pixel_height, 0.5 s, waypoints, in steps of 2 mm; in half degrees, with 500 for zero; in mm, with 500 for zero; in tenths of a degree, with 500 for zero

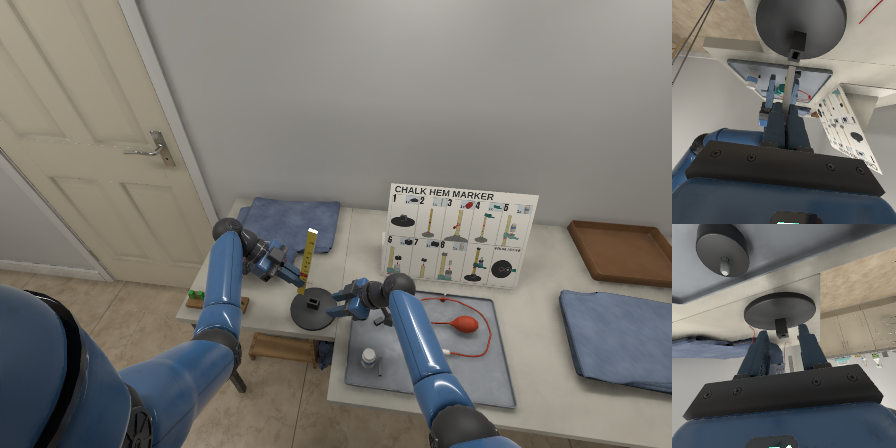R -4 799 451, -67 71 21, -30 0 -95, 40. L -95 722 481, 78 58 -25, 30 0 95, 8. Base. Camera 1671, 0 72 69, 100 0 0

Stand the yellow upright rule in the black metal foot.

R348308437500500500500 L309285462493501480498 B500500500
